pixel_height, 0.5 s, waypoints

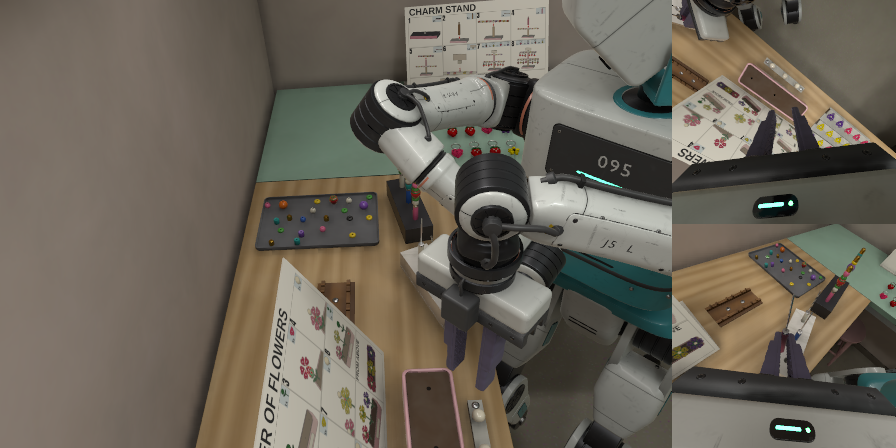R 126 747 696, -42 68 61, 78 -7 62, 11. L 110 566 373, 0 100 0, 70 0 -71, 30. Base. Camera 864, -6 66 75, 100 9 0

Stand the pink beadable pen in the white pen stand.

R454272119509509516489 L469366298500500500500 B500500500
